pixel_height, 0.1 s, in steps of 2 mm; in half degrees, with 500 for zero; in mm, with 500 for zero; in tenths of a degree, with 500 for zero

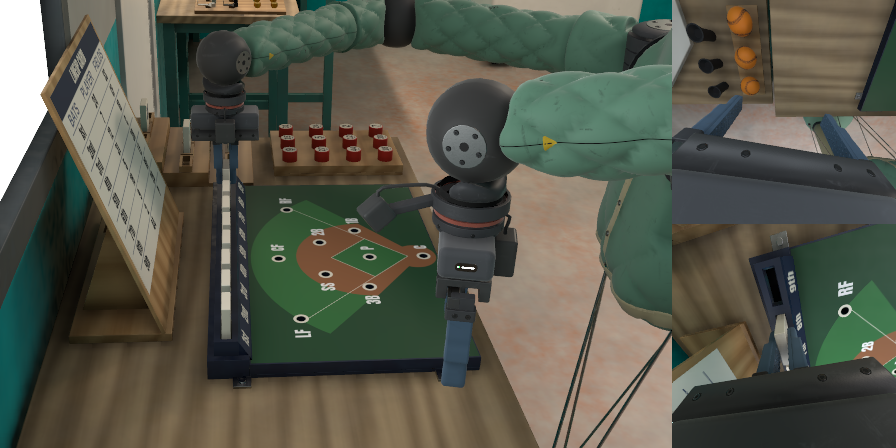R -165 631 1410, 0 100 0, 99 0 11, 11. L 131 476 710, 0 100 0, 13 0 99, 110. Base. Camera 1538, 2 45 89, 100 -4 0

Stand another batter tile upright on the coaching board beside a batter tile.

R225180449500500500489 L454334531500500500500 B500500500
